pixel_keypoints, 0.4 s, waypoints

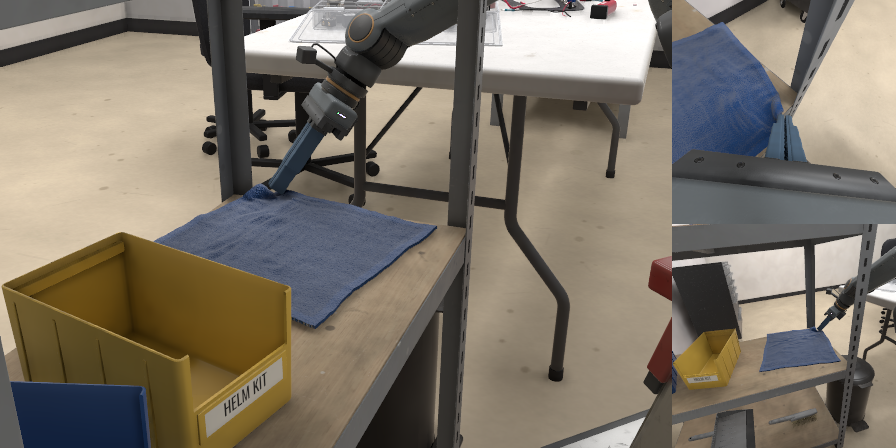R -91 -65 1276, -56 80 20, -23 -38 90, 2. Camera 1039, -1 -92 -40

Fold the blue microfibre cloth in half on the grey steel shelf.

R500338518460431519459427515
